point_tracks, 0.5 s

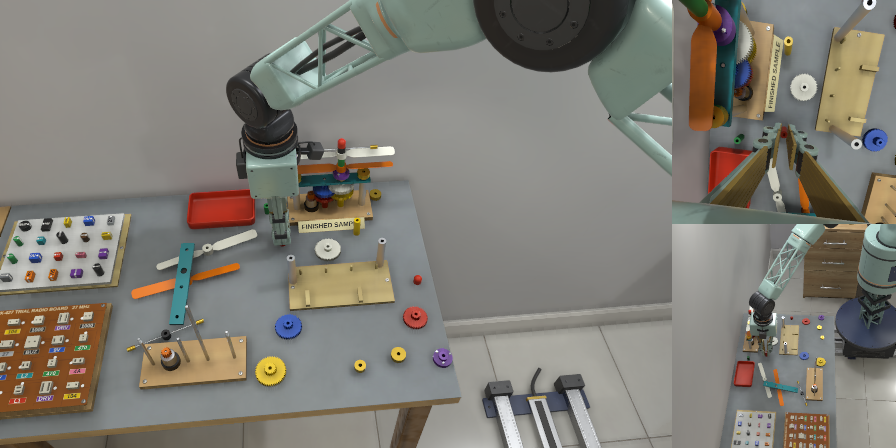R -108 15 1069, 0 63 78, 9 77 -63, 11. Base. Camera 879, 1 -63 -78
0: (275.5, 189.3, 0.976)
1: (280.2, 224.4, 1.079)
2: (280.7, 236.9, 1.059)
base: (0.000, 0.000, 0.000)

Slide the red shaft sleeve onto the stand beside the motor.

0: (272.4, 182.2, 0.959)
1: (277.6, 220.9, 1.058)
2: (277.9, 228.9, 1.046)
